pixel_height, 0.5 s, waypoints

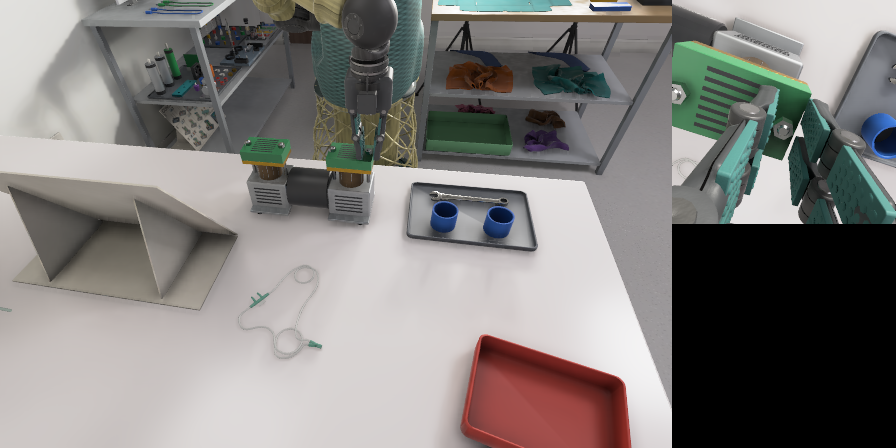R 42 428 642, 0 100 0, 99 0 -14, 20. Base. Camera 603, -4 71 71, 100 5 0

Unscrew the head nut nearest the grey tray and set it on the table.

R368144176499621500499 B500500500
